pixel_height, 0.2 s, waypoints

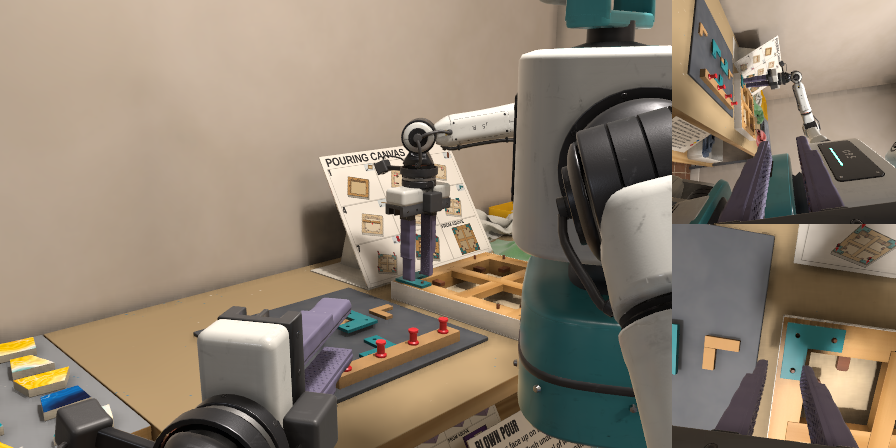R 148 388 1256, 0 100 0, 76 0 65, 38. L -7 207 506, 32 0 95, -1 -100 0, 30. Base. Camera 458, 0 23 97, 100 2 0

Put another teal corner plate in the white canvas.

R410272078499501499500 L332334251500500500500 B500500500
